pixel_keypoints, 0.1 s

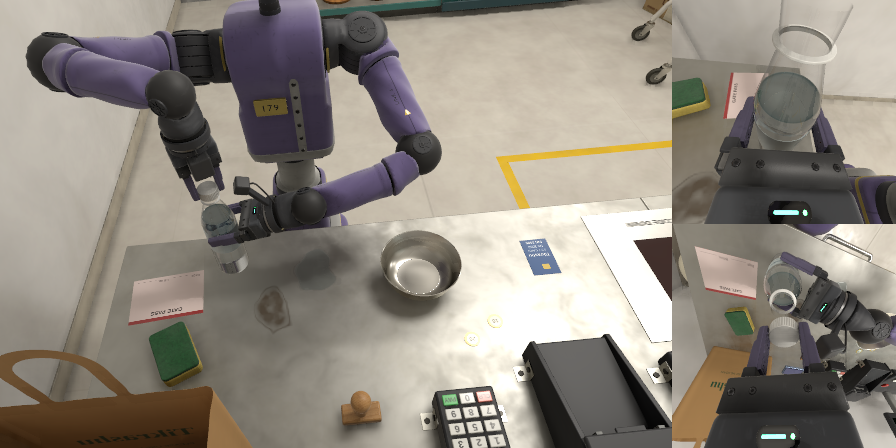R -213 -60 759, 5 64 77, 87 -41 29, 32. L -218 5 859, -95 21 22, -1 -76 64, 60. Camera 766, -5 -64 -76

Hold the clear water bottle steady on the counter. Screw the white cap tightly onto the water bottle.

R349358500358453501383436499 L442482500386481498380526503
